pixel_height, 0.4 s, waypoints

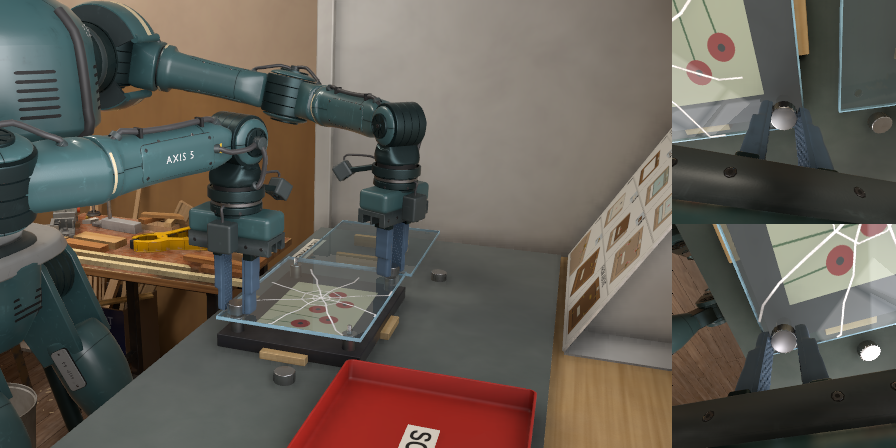R -117 361 869, -1 100 0, 93 1 -37, 24. L 90 362 1024, -1 100 1, 64 0 77, 24. Base. Camera 431, 1 28 96, 100 -2 0

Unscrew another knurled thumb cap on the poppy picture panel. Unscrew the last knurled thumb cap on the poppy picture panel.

R237300069502390500476 L390264068501391499476 B499500500
